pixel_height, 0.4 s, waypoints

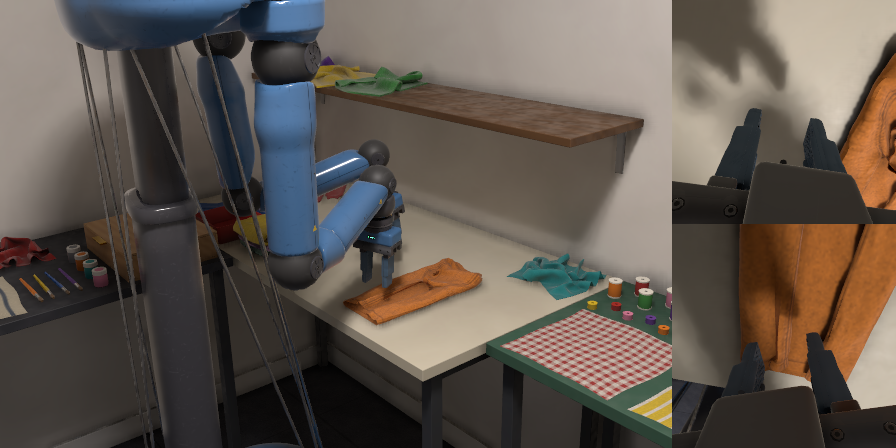R 57 702 1560, -3 100 5, 84 5 -54, 40. L 97 697 1775, 14 99 7, 71 -5 -70, 40. Base. Camera 766, -2 34 94, 100 5 0

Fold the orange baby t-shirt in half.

R379283068504481496500 L377242074504552501500
